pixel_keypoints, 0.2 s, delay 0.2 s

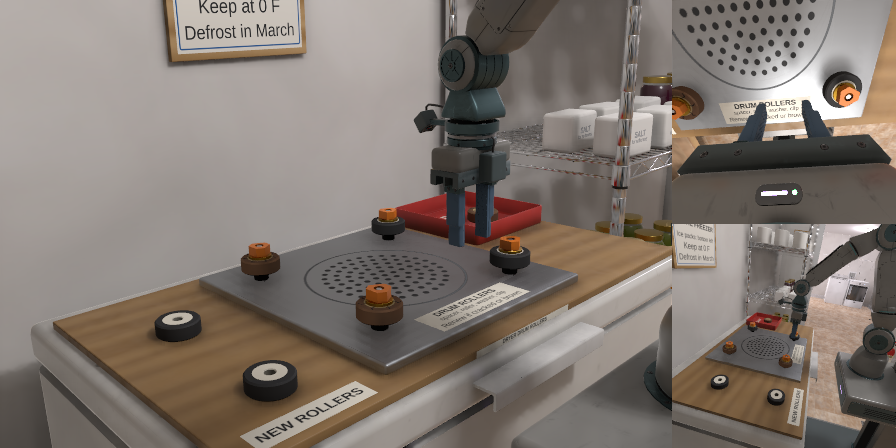R 182 11 929, 4 96 28, 75 -21 63, 46. Camera 381, -4 -96 -27

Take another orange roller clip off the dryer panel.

R581398424562548424598530428
